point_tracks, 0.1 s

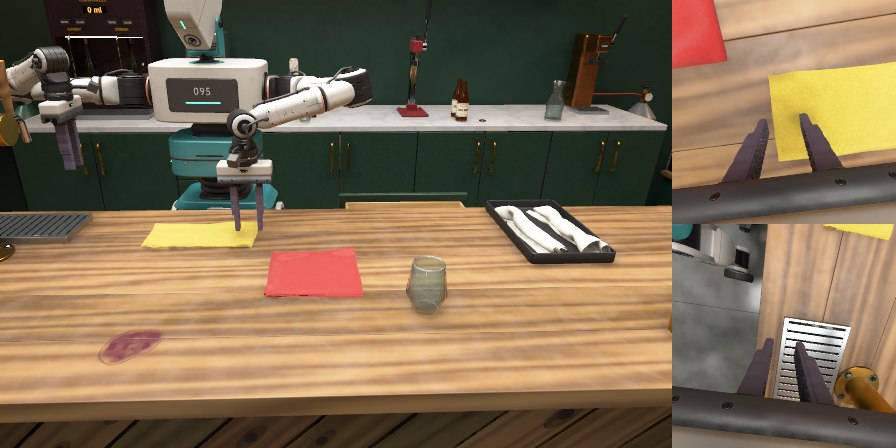R -691 -160 1299, -1 91 40, 4 40 -91, 30. L -222 2 1258, 0 91 41, -100 1 -4, 45. Base. Camera 1463, 1 -91 -40
0: (62.8, 116.4, 1.250)
1: (76.7, 159.4, 1.322)
2: (68.3, 164.9, 1.276)
10: (244.9, 179.2, 1.210)
11: (235.4, 224.1, 1.257)
12: (260.9, 223.8, 1.259)
base: (0.000, 0.000, 0.000)

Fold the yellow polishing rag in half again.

0: (62.8, 116.5, 1.250)
1: (76.7, 159.4, 1.322)
2: (68.2, 164.9, 1.276)
10: (245.0, 182.8, 1.212)
11: (235.5, 227.5, 1.260)
12: (260.9, 227.1, 1.262)
